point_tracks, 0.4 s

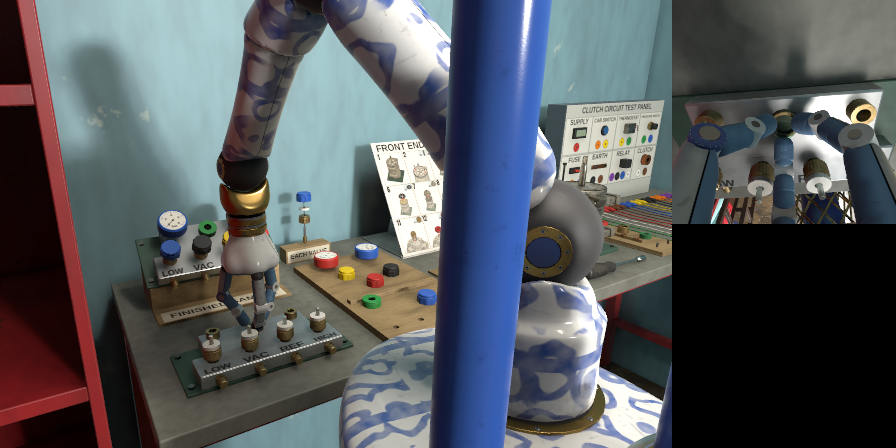R -134 154 792, 2 96 29, 100 1 -9, 15, tips 0 -16 146, 14 8 146, -13 7 146. Base. Camera 407, -1 -96 -29
0: (248.1, 248.1, 0.757)
1: (242.8, 316.8, 0.793)
2: (264.0, 317.3, 0.790)
3: (0.000, -0.016, 0.146)
4: (0.014, 0.008, 0.146)
5: (-0.013, 0.007, 0.146)
base: (0.000, 0.000, 0.000)

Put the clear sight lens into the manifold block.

0: (248.1, 248.2, 0.757)
1: (240.8, 316.9, 0.794)
2: (265.9, 317.5, 0.790)
3: (0.000, -0.020, 0.146)
4: (0.018, 0.009, 0.147)
5: (-0.015, 0.009, 0.147)
